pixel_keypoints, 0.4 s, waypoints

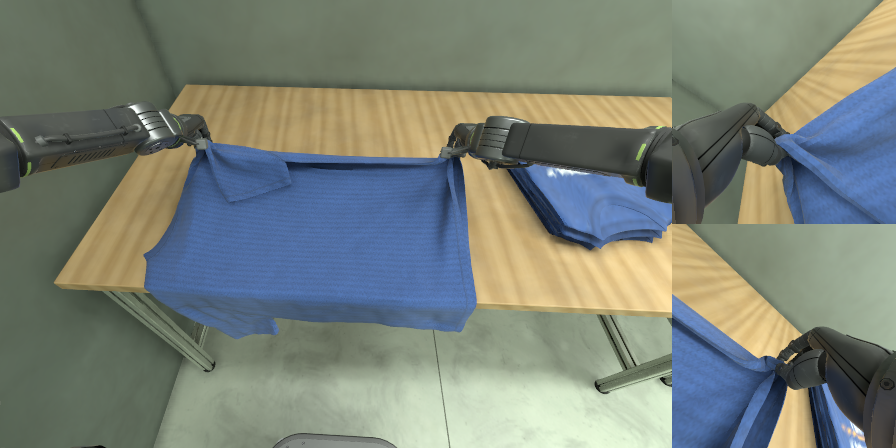R 266 -154 718, 2 40 92, 5 -92 40, 0, tips 16 44 100, 19 54 107, 3 44 102, -10 44 102, -24 45 92. L -300 -179 735, 2 40 92, -5 92 -39, 0, tips 13 -38 104, 20 -44 106, 3 -41 105, -10 -39 102, -23 -39 92. Base. Head 3 52. Camera 574, 0 -62 -78

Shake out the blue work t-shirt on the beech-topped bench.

R636341501t503526480i496470486m501495497r500500500l500500500 L346327501369391499371376503t507462472i494528484m502512492r500500500l500500500 B589500500
